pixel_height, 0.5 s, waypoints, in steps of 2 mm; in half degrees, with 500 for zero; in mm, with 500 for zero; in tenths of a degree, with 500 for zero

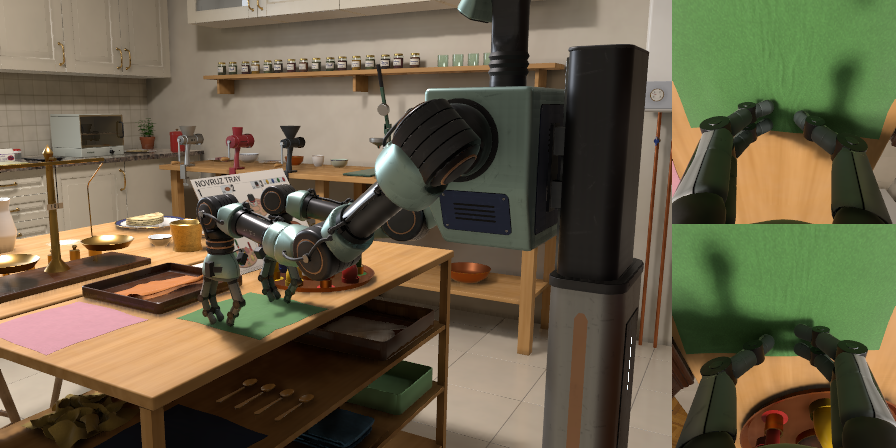R -135 449 1514, 0 100 -3, -83 1 56, 21, tips 0 -20 146, 12 19 147, -12 19 146. L -246 449 1348, 0 100 3, 83 1 -55, 22, tips 0 20 146, 12 -19 147, -12 -20 147. Base. Camera 1226, 0 18 98, 100 0 0

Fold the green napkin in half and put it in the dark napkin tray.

R281296386499500499483t500509500i500490500m500493501 L223318387500500499481t500490500i500509500m500509500 B500500500
